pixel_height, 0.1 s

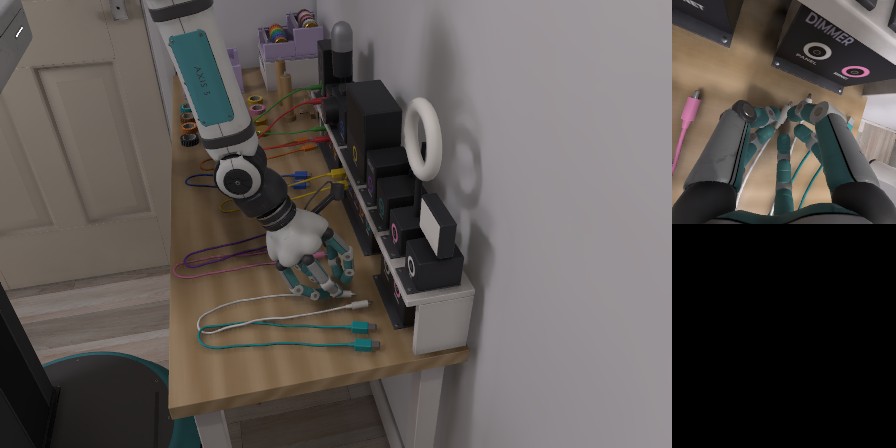R -20 647 706, 50 86 -2, -30 16 -94, 27, tips 0 -21 147, 20 -7 147, 12 17 147, -13 17 146, -20 -6 147. Base. Camera 682, -1 60 80, 100 2 0

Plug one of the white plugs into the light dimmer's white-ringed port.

R336285023500502500501i500500500m500500500r500500500l500500500 B500500500
